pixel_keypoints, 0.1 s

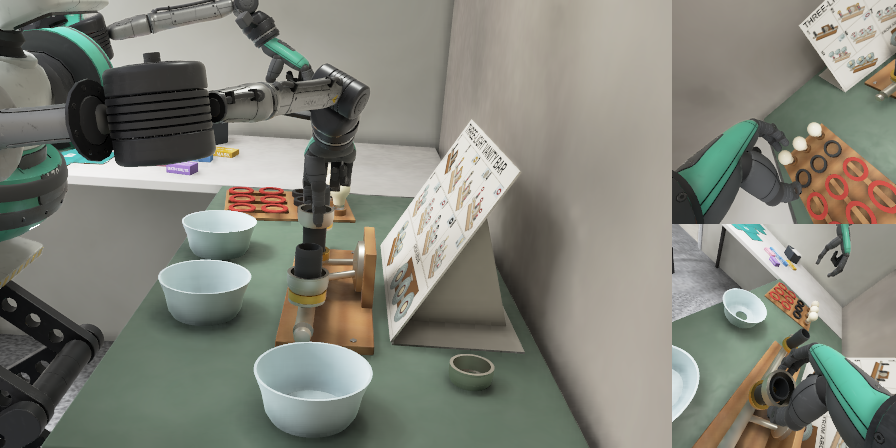R -30 -21 1112, -5 95 30, -9 -31 95, 48, tips 14 12 124, 24 76 125, 6 75 125, -10 43 56, -22 42 51. L -98 -255 1548, -6 95 30, -99 -8 6, 55, tips 15 -11 124, 23 -82 125, 7 -81 125, -10 -40 66, -21 -39 59. Base. Camera 457, 6 -95 -30

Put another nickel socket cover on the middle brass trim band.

R482384506480507512477491499t501521496i499489498m500489497r500500500l500500500 L456233500435318500472322500t500500500i500500500m500500500r500500500l500500499 B500500500
